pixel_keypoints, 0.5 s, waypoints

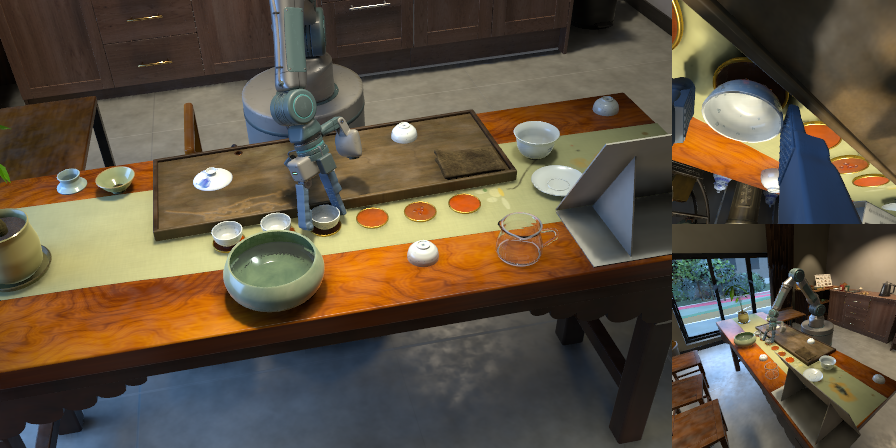R 4 -30 1631, 38 86 34, 73 -50 46, 78. Base. Camera 977, -6 -79 -61

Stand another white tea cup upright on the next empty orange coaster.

R479382487482472487516441488 B500500500
